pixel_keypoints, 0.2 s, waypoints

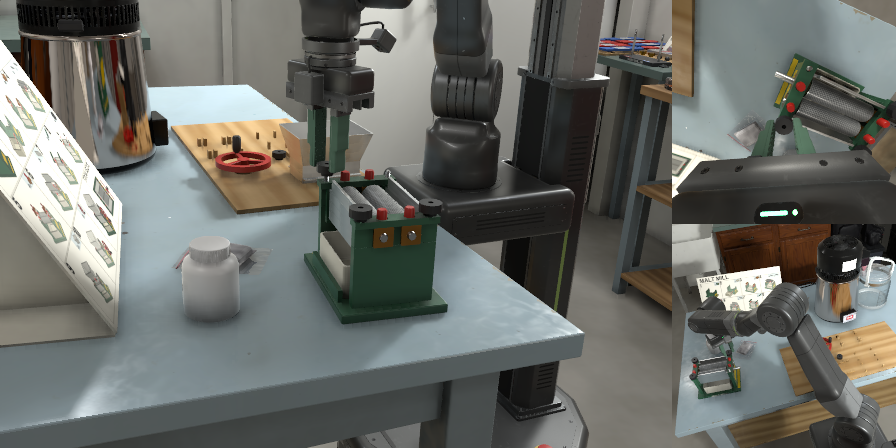R -11 -83 974, -3 93 36, 70 28 -66, 25. Base. Camera 1256, 3 -93 -36

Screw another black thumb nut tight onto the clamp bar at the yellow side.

R493266500484404492496410509 B500500500
